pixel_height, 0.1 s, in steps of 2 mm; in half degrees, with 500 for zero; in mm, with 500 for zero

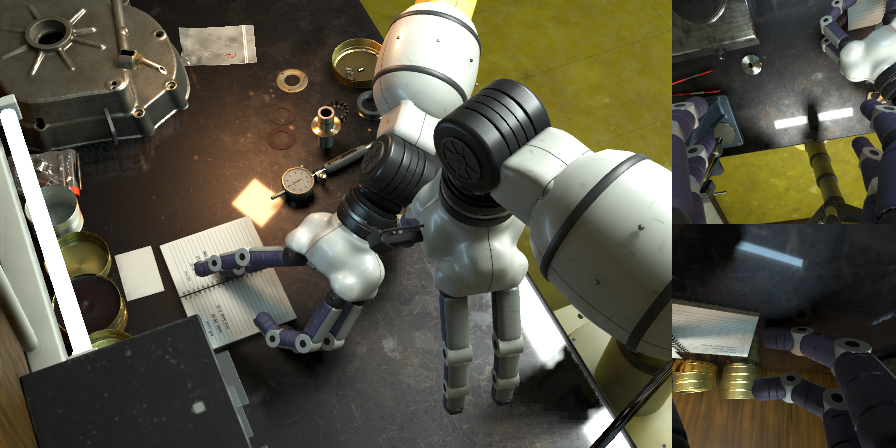R -72 1374 703, -53 72 -46, 67 1 -75, 123, tips 29 -162 208, 29 -14 212, -29 -27 191, -29 -163 206. L 161 1087 612, 0 100 0, -20 0 98, 202, tips 29 117 235, 29 -117 234, -29 -117 234, -29 117 234. Camera 2278, 1 83 56, 100 -2 0

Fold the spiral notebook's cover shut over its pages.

R273345451499500499504t501497497i500500502m500500501r500500500 L452307596
